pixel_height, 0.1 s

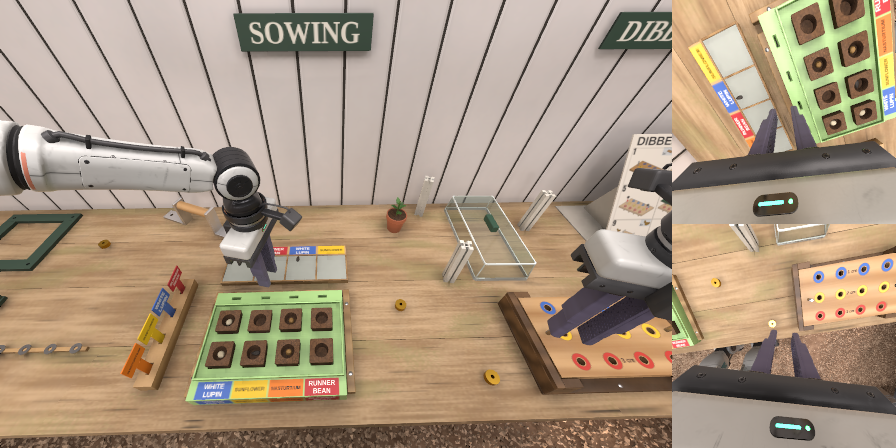R 330 365 149, 0 100 0, 96 0 -27, 27. L -148 483 317, 0 100 -1, -21 -1 -98, 26. Base. Head 0 46. Camera 560, 0 72 69, 100 0 0

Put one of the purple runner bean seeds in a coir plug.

R573328195500500500500 L259261065501515500503 B500500500
